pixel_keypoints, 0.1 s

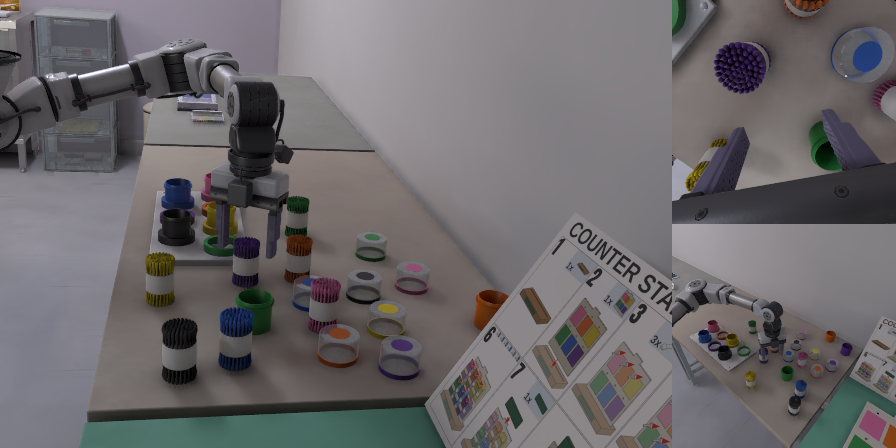R -140 32 1128, -9 93 36, 95 19 -26, 71. Base. Camera 544, 8 -93 -36

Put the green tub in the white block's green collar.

R420445457390548459444566457 B500500500
